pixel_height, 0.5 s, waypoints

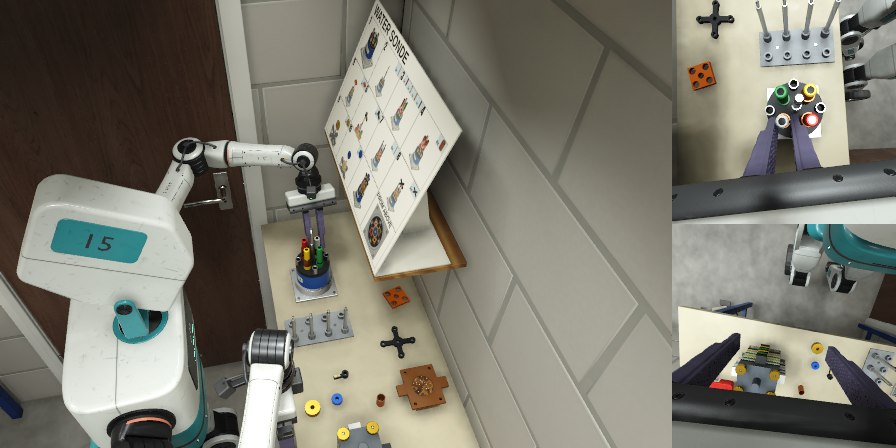R -98 992 436, 0 100 0, -25 0 97, 128. L -48 1112 997, 10 94 -33, -95 0 -30, 19. Base. Camera 1254, 0 72 70, 100 -1 0

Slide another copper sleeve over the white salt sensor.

R281419262 L316243142500500500512 B500500500
